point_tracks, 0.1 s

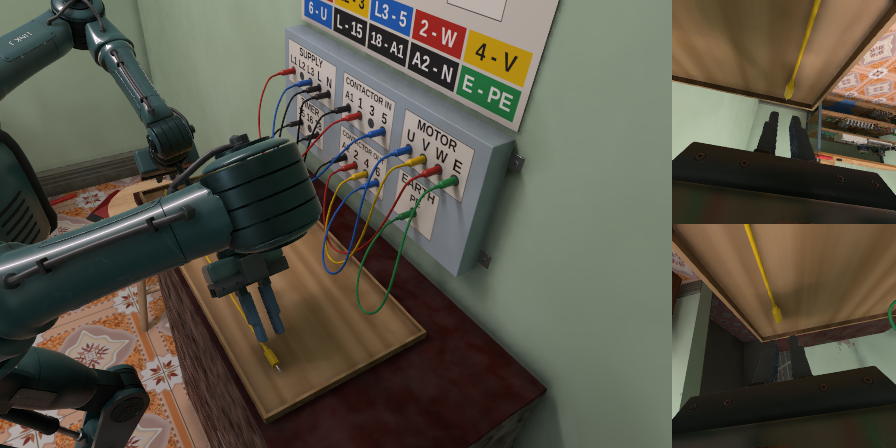R -98 154 694, 35 94 4, 82 -33 47, 17. L -360 -103 1003, -37 22 90, -86 29 -42, 17. Base. Camera 1465, 5 -79 -62
0: (238.6, 251.9, 0.690)
1: (256.8, 334.0, 0.686)
2: (279.1, 323.2, 0.703)
10: (167.1, 154.4, 0.894)
11: (155.5, 176.4, 0.995)
12: (173.1, 172.1, 1.011)
base: (0.000, 0.000, 0.000)

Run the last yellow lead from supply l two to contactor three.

0: (242.0, 255.1, 0.693)
1: (257.5, 337.6, 0.687)
2: (280.2, 327.5, 0.704)
10: (169.5, 156.4, 0.901)
11: (155.6, 178.3, 1.000)
12: (172.9, 173.8, 1.016)
